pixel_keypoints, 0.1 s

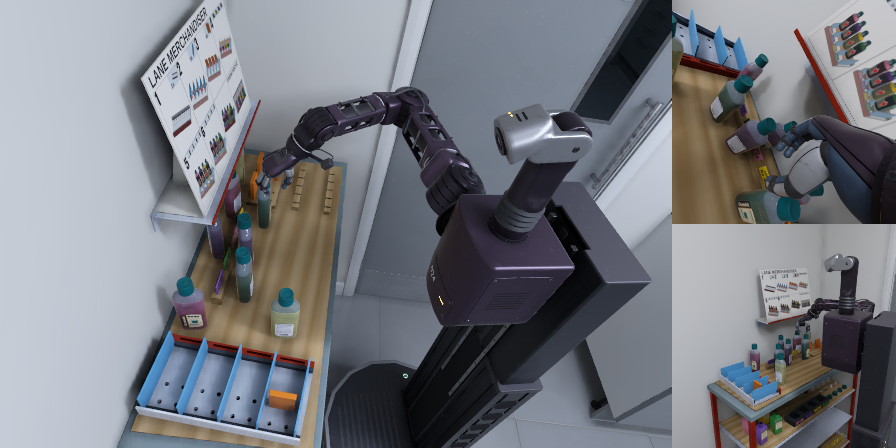R -150 -90 1037, -19 56 81, -89 25 -38, 32, tips 12 17 104, 20 62 105, 5 62 105, -9 34 55, -18 33 50. Base. Camera 954, 12 -67 -73

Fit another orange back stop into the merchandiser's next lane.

R443378536450425531430430534t500500500m500500500r500500500l500500500 B500500500
